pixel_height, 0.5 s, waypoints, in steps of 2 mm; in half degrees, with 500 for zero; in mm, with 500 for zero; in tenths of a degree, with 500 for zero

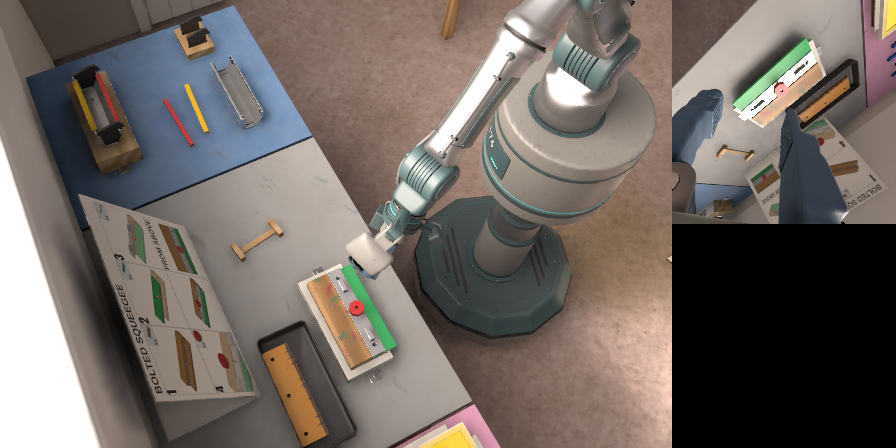R 79 1090 481, -34 89 -31, -39 -43 -82, 70. Base. Camera 2111, 1 88 47, 100 -1 0

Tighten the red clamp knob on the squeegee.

done
